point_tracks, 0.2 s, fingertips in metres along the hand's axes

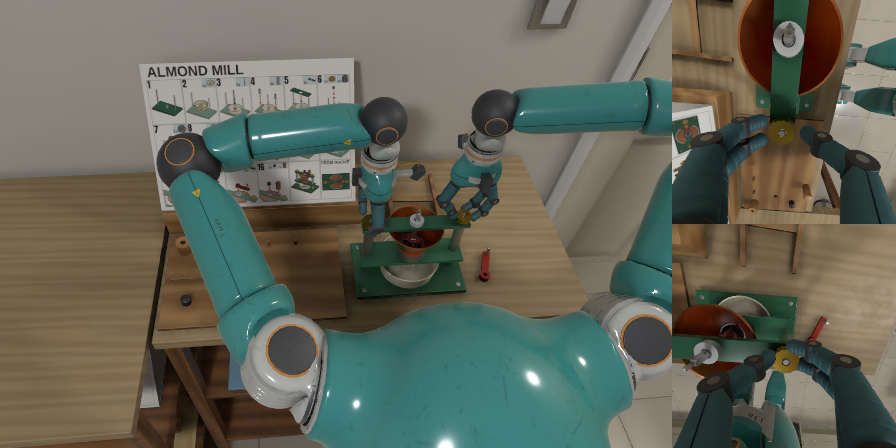R 242 -23 953, -2 63 77, 98 -15 15, 15, tips 0 -17 144, 12 11 146, -12 20 146. L 66 -9 935, -2 62 78, 11 78 -61, 35, tips 0 26 145, 12 -26 147, -12 -26 146. Base. Camera 890, 2 -64 -77
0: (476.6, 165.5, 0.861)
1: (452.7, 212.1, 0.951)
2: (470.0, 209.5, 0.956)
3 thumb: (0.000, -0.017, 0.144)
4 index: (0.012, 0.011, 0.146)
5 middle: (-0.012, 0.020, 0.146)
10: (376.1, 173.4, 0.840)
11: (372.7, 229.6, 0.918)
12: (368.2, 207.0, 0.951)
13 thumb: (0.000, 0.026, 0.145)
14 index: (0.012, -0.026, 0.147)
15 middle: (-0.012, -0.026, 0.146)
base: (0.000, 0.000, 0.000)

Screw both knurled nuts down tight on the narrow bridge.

0: (478.1, 167.1, 0.858)
1: (458.0, 213.4, 0.949)
2: (468.0, 211.8, 0.952)
3 thumb: (0.000, 0.010, 0.130)
4 index: (0.012, 0.005, 0.144)
5 middle: (-0.012, -0.011, 0.130)
10: (377.3, 173.6, 0.840)
11: (379.6, 228.2, 0.920)
12: (362.9, 208.2, 0.949)
